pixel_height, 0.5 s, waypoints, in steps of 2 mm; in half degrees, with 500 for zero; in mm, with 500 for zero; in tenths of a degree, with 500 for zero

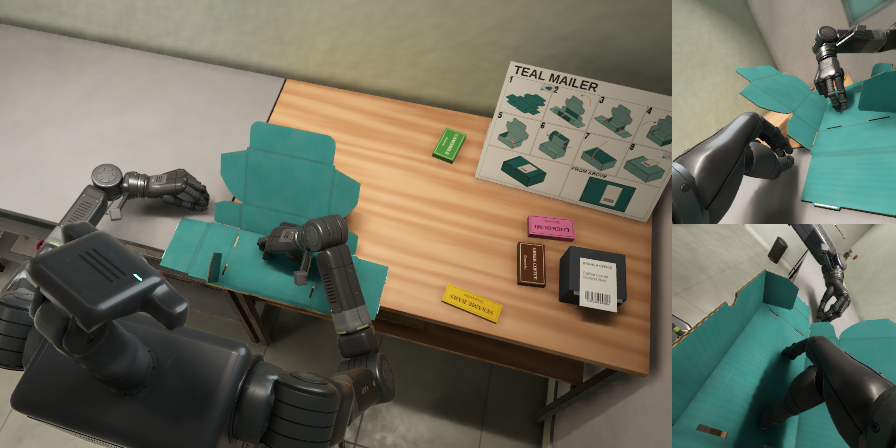R -161 1174 550, -1 100 5, -94 -3 34, 95, tips 16 -10 124, 24 99 126, 7 101 125, -10 42 60, -21 41 54. L -378 1159 695, 61 78 -12, -79 58 -22, 0, tips 15 -39 125, 21 -54 125, 4 -54 125, -10 -40 66, -22 -39 60. Base. Camera 1969, -3 88 48, 100 4 0

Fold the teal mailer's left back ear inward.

R286262390498500499485t499508502i500501500m499501502r500500500l500500500 L223199401493502501501t500501500i500500500m500499501r500500500l500500500 B500500500
